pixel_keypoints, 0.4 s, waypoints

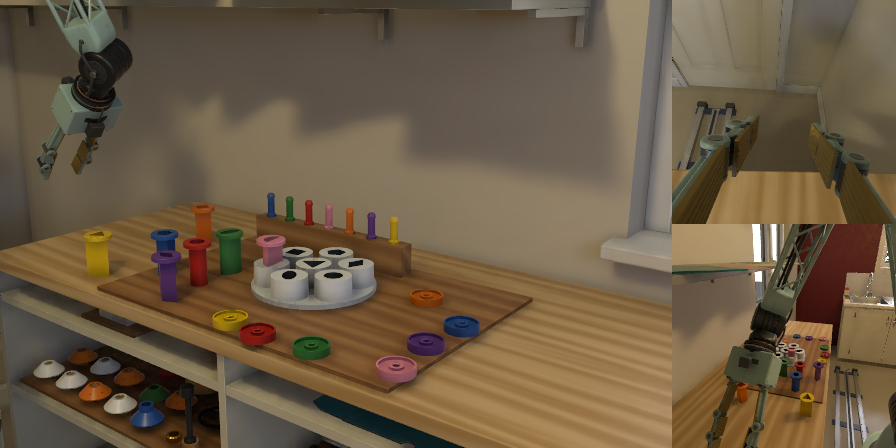R -638 -136 1902, -48 58 66, 70 -19 69, 69. Base. Camera 1423, 0 -96 -27

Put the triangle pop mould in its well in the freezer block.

R259375424221433423260423430 B500500500
